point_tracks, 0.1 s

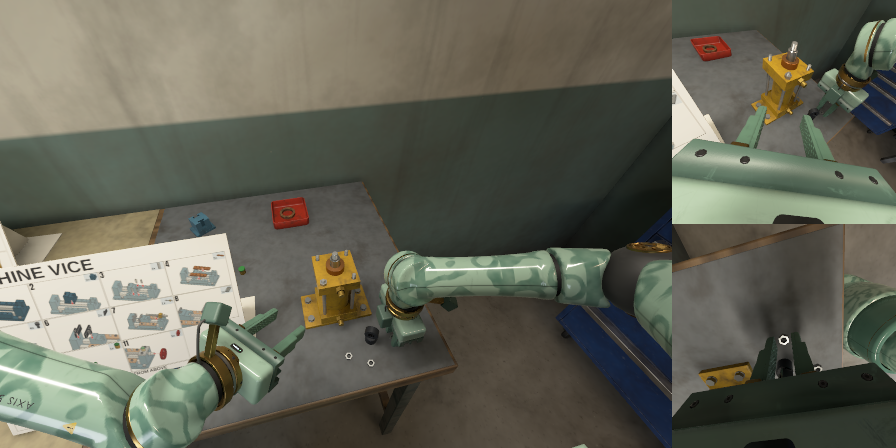R 125 240 621, 0 72 69, 23 67 -70, 21. L -86 168 474, 47 -16 87, 84 37 -39, 48. Base. Head -13 44. Camera 621, 0 -72 -69
0: (401.8, 304.4, 0.538)
1: (389.2, 324.9, 0.635)
2: (396.4, 342.8, 0.606)
10: (224.8, 367.4, 0.370)
11: (299.4, 335.0, 0.461)
12: (267.6, 314.1, 0.487)
base: (0.000, 0.000, 0.000)
head: (-0.221, 0.760)

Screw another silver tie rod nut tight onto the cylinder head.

0: (401.5, 306.2, 0.542)
1: (389.0, 326.2, 0.639)
2: (396.1, 344.2, 0.610)
10: (224.8, 367.2, 0.370)
11: (299.3, 334.9, 0.461)
12: (267.6, 314.0, 0.487)
